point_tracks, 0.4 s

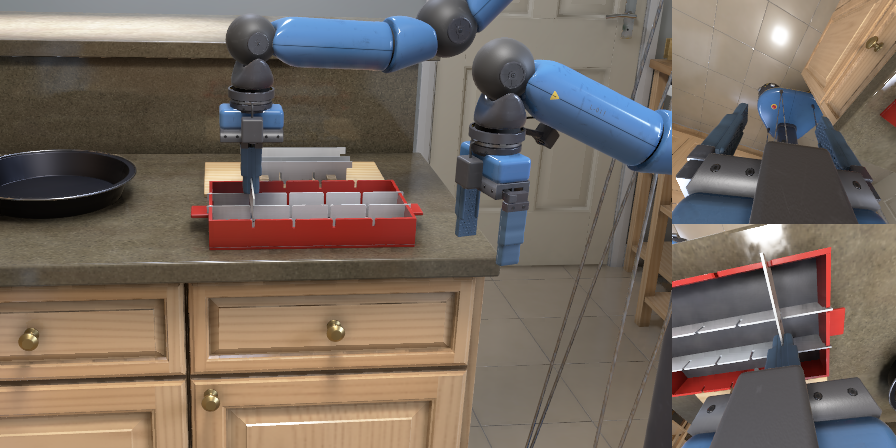R -133 -62 1398, -4 94 35, -99 1 -14, 2. L 195 21 1165, -3 94 35, -37 -34 86, 94. Base. Camera 507, 3 -94 -35
0: (250.2, 107.5, 1.356)
1: (257.0, 183.0, 1.399)
2: (242.9, 183.1, 1.396)
10: (494.2, 150.3, 1.123)
11: (463.5, 224.6, 1.214)
12: (509.0, 255.6, 1.116)
base: (0.000, 0.000, 0.000)

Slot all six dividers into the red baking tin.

0: (250.7, 125.2, 1.365)
1: (256.7, 199.6, 1.409)
2: (243.9, 199.7, 1.406)
10: (494.2, 150.3, 1.123)
11: (463.6, 224.6, 1.214)
12: (509.1, 255.6, 1.115)
